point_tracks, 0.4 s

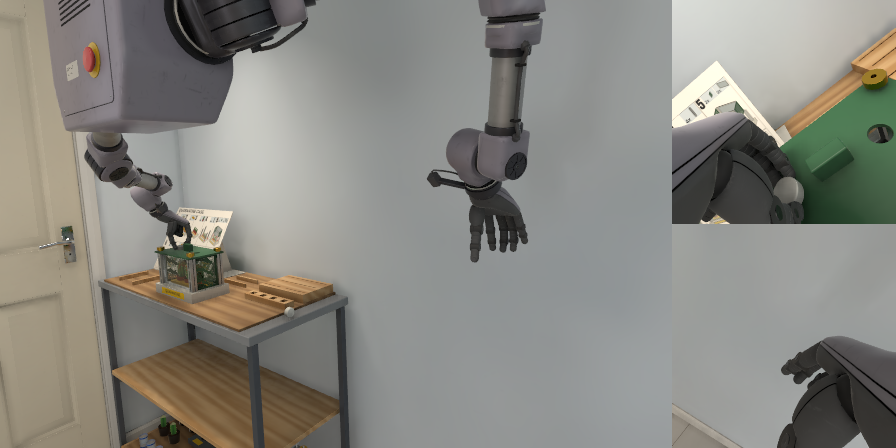R 302 53 849, 4 99 14, 66 -13 74, 96, tips 15 -12 123, 26 105 124, 5 106 125, -16 106 122, -40 102 103. L -566 78 1543, 3 99 14, -66 13 -74, 22, tips 15 -28 124, 22 -64 125, 5 -65 125, -12 -43 56, -28 -40 51. Base. Camera 453, -4 -99 -14
0: (486.8, 189.8, 0.832)
1: (473.9, 255.1, 0.807)
2: (496.9, 244.8, 0.892)
3: (0.015, -0.012, 0.123)
4: (0.026, 0.105, 0.124)
5: (0.005, 0.106, 0.125)
6: (-0.016, 0.106, 0.122)
7: (-0.040, 0.102, 0.103)
10: (176.6, 211.7, 1.526)
11: (174.0, 245.4, 1.528)
12: (184.7, 243.5, 1.558)
13: (0.015, -0.028, 0.124)
14: (0.022, -0.064, 0.125)
15: (0.005, -0.065, 0.125)
16: (-0.012, -0.043, 0.056)
17: (-0.028, -0.040, 0.051)
base: (0.000, 0.000, 0.000)

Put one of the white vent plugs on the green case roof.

0: (486.9, 189.7, 0.832)
1: (474.0, 255.1, 0.806)
2: (497.0, 244.8, 0.892)
10: (176.6, 211.7, 1.526)
11: (173.7, 245.5, 1.526)
12: (185.1, 243.5, 1.559)
13: (0.015, -0.026, 0.124)
14: (0.022, -0.065, 0.125)
15: (0.005, -0.066, 0.125)
17: (-0.027, -0.039, 0.051)
